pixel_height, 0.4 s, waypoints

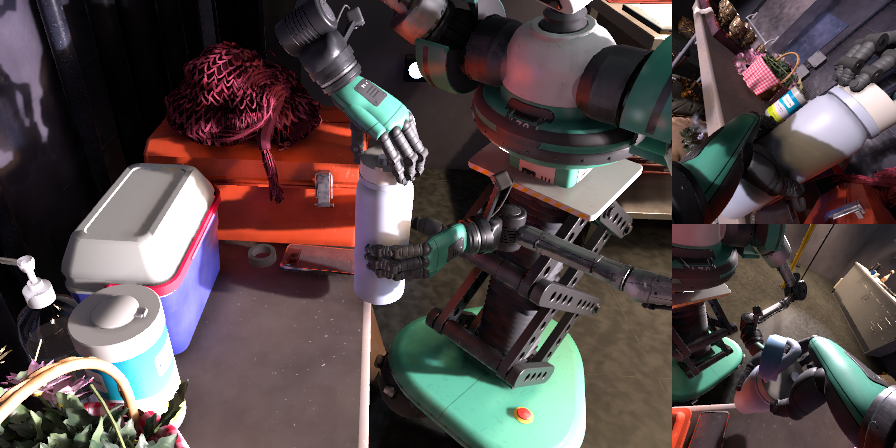R 72 379 702, 6 99 15, 88 2 -48, 69, tips 9 9 124, 21 93 127, 5 93 125, -12 90 122, -28 91 108. L 75 516 702, -94 1 33, 33 -2 94, 81, tips 15 3 124, 20 -93 126, 3 -93 125, -13 -94 122, -28 -93 108. Camera 661, 0 58 82, 100 0 0

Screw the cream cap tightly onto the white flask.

R383159281500534501484t513541491i497481501m500479498r500500500 L381233146500498500485t506450495i500525500m500513499r500506500l501502501
